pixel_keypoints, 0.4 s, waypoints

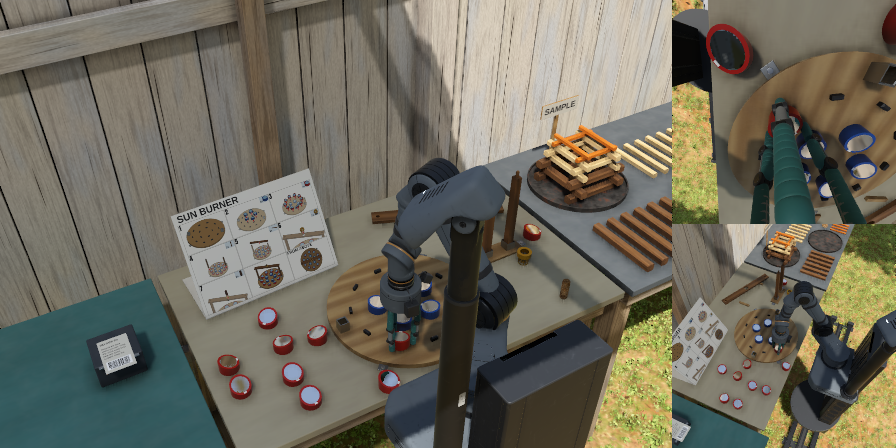R 164 294 1835, 4 79 62, -99 -6 14, 52. Base. Camera 1409, -4 -79 -62

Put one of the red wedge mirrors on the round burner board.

R563622503574673503549670502 B500500500
